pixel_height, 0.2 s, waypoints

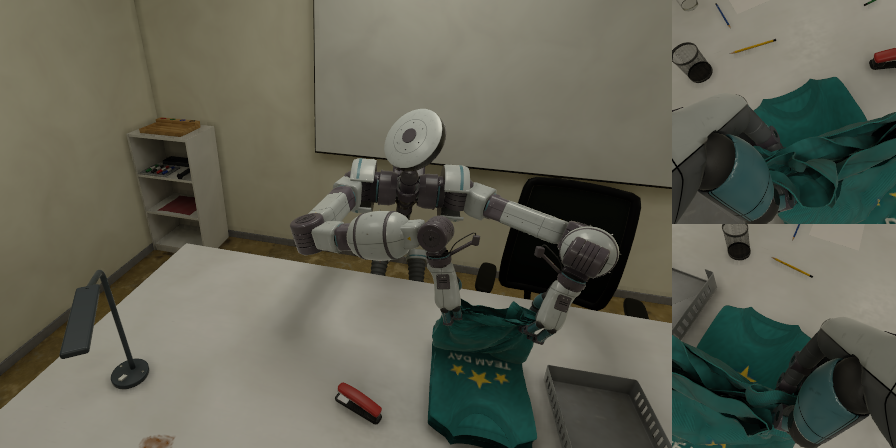R 355 778 897, 37 86 35, -18 43 -88, 2, tips 22 50 152, 30 71 154, 6 73 154. L 548 792 856, -15 86 48, 28 -43 86, 6, tips 20 -46 153, 31 -71 154, 6 -74 154. Base. Camera 1051, 1 49 87, 100 -1 0

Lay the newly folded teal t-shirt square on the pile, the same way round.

R454315263501500499499t503527488i499479491m500489495 L526329249501500499494t505469487i498520492m500511495 B500500500
